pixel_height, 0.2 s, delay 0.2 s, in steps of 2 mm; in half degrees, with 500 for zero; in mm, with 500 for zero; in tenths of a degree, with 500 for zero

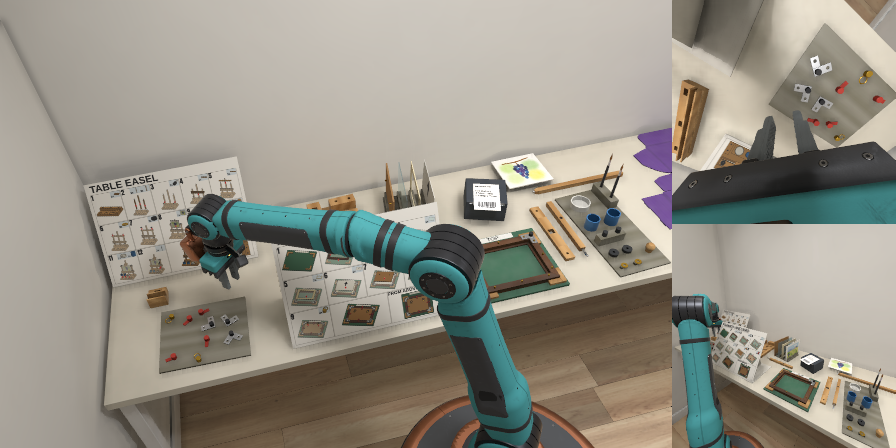R -340 1097 924, 1 100 0, -51 1 -86, 26. Base. Camera 2008, -5 70 71, 100 6 0

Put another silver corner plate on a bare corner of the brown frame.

R223311419499505501500 B500500500
